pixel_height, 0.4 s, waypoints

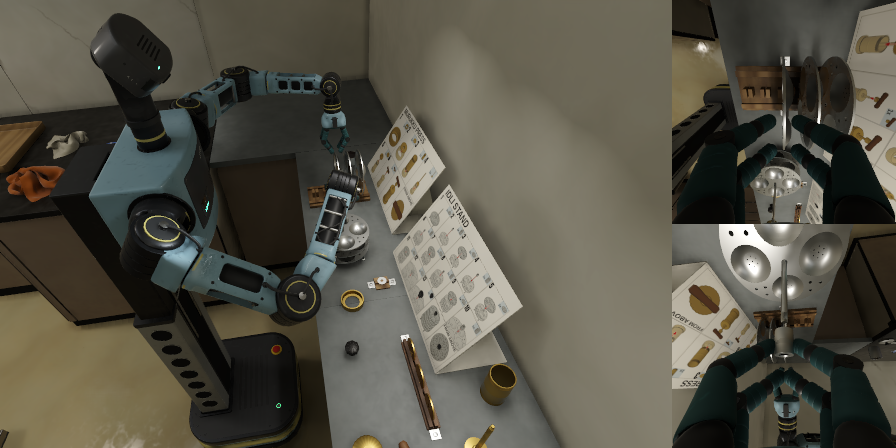R -17 709 869, -3 69 72, -100 0 -4, 13, tips 19 -14 130, 19 15 131, -19 6 128, -19 -6 128. L -35 733 1161, 2 99 -14, 99 0 14, 15, tips 18 15 131, 19 -16 131, -19 -15 131, -19 16 131. Base. Camera 945, -3 69 72, 100 5 0

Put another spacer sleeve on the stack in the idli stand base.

R340195228500500500487t500509497i500484494m500494497r500506497 L334147212500500500499t500500500i500500500m500500500r500500500 B500499500
